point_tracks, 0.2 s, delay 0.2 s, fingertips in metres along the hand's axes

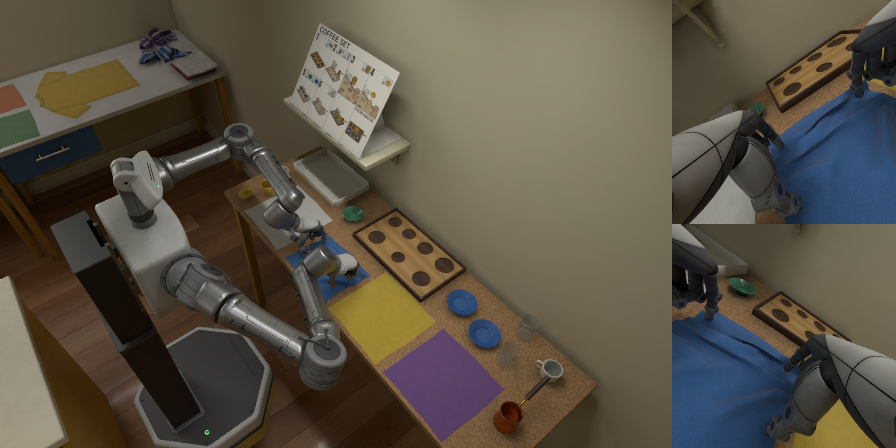R 21 180 1633, -4 64 77, 79 -45 42, 51, tips 11 5 134, 16 97 136, 7 47 80, -11 44 71. L -81 78 1727, 5 72 69, -81 44 -40, 48, tips 11 -7 134, 16 -95 136, 7 -47 80, -11 -43 71. Base. Camera 1360, -1 -68 -74
0: (343.1, 255.2, 1.541)
1: (333.1, 281.3, 1.619)
2: (349.4, 270.9, 1.648)
3 thumb: (0.011, 0.005, 0.134)
4 index: (0.016, 0.097, 0.136)
5 middle: (0.007, 0.047, 0.080)
6 ring: (-0.011, 0.044, 0.071)
10: (309.4, 220.7, 1.644)
11: (304.4, 249.2, 1.714)
12: (320.1, 240.6, 1.741)
13 thumb: (0.011, -0.007, 0.134)
14 index: (0.016, -0.095, 0.136)
15 middle: (0.007, -0.047, 0.080)
16 ring: (-0.011, -0.043, 0.071)
base: (0.000, 0.000, 0.000)

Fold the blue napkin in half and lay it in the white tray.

0: (343.3, 255.0, 1.542)
1: (335.5, 279.6, 1.623)
2: (347.4, 272.0, 1.645)
3 thumb: (0.014, 0.021, 0.134)
4 index: (0.016, 0.087, 0.136)
6 ring: (-0.011, 0.044, 0.072)
10: (310.3, 220.2, 1.645)
11: (307.7, 247.2, 1.720)
12: (317.9, 241.6, 1.737)
13 thumb: (0.014, -0.023, 0.134)
14 index: (0.016, -0.077, 0.136)
